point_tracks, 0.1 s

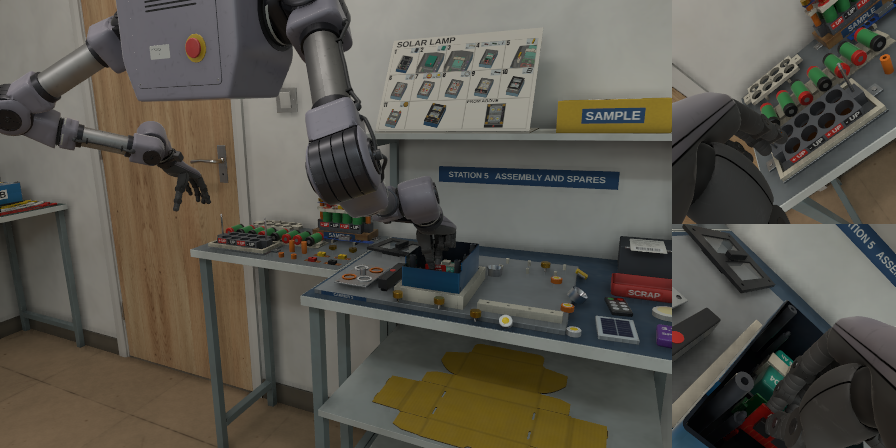R 220 90 1159, 15 93 34, 39 -37 85, 0, tips 15 42 124, 21 54 125, 5 54 126, -12 43 56, -28 40 51. L -419 -60 1471, 3 97 23, -48 22 -85, 96, tips 15 12 123, 26 -105 124, 5 -106 125, -16 -106 122, -40 -102 103. Base. Camera 451, -3 -97 -23
0: (426.8, 213.1, 1.118)
1: (430.4, 264.2, 1.150)
2: (432.4, 260.4, 1.167)
3: (0.015, 0.042, 0.124)
4: (0.021, 0.054, 0.125)
5: (0.005, 0.054, 0.126)
6: (-0.012, 0.043, 0.056)
7: (-0.028, 0.040, 0.051)
10: (186.4, 161.1, 1.442)
11: (175.6, 206.2, 1.421)
12: (204.5, 198.8, 1.520)
13: (0.015, 0.012, 0.123)
14: (0.026, -0.105, 0.124)
15: (0.005, -0.106, 0.125)
16: (-0.016, -0.106, 0.122)
17: (-0.040, -0.102, 0.103)
base: (0.000, 0.000, 0.000)

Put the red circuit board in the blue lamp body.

0: (426.5, 213.4, 1.118)
1: (430.4, 264.3, 1.150)
2: (432.3, 260.5, 1.167)
3: (0.018, 0.064, 0.114)
4: (0.020, 0.042, 0.120)
5: (0.005, 0.038, 0.116)
6: (-0.012, 0.043, 0.055)
7: (-0.027, 0.040, 0.051)
10: (186.5, 161.1, 1.442)
11: (175.7, 206.3, 1.421)
12: (204.6, 198.9, 1.520)
